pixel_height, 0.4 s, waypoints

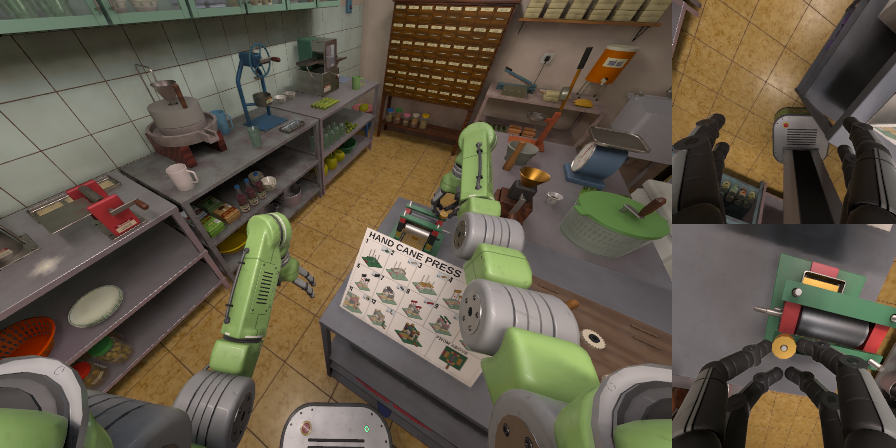R 374 528 570, -1 100 0, -95 0 31, 25, tips 18 -20 146, 18 21 147, -18 8 147, -18 -9 147. L -144 613 322, 0 100 0, 100 0 -1, 126, tips 18 74 147, 18 -74 147, -18 -74 147, -18 74 147. Base. Camera 701, 0 72 69, 100 0 0

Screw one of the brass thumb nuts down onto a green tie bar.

R443209173500500500480t500525489i500465482m500465477r500534478 L287287088500500500500 B500500500
